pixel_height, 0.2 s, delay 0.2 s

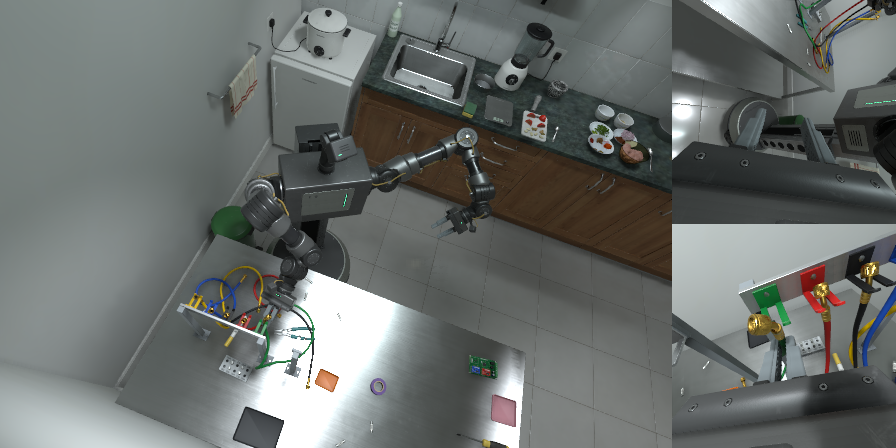R -82 1276 316, -41 47 -78, -88 3 48, 8. L 624 1367 767, -78 55 -29, -63 -65 43, 50. Base. Camera 1575, 11 87 49, 99 -12 0

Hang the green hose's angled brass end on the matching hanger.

R261330296500500500492 L436230209 B500500500
